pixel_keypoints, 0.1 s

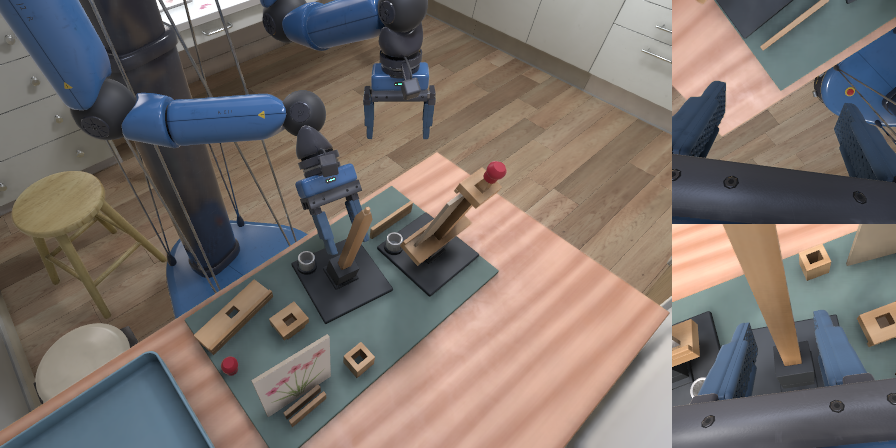R 18 29 733, 32 94 14, -89 35 -30, 50. L 117 -178 812, 7 69 72, -99 -3 12, 94. Base. Camera 1542, 0 -63 -78

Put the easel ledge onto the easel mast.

R478401501522491501471516496 L563269500 B500500500
